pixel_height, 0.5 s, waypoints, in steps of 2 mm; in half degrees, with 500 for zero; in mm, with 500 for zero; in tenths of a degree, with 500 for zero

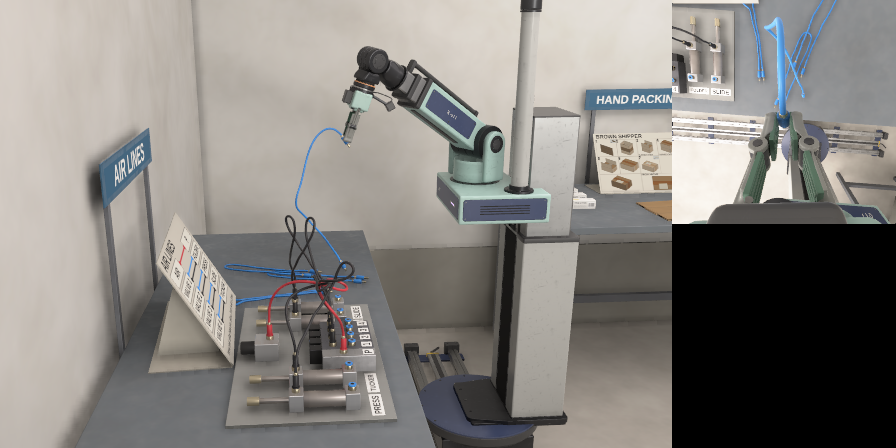R 31 327 2004, -32 95 -6, -17 0 99, 12. Base. Camera 1591, 0 28 96, 100 1 0

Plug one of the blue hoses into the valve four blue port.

R350135636498513519489 B500500500
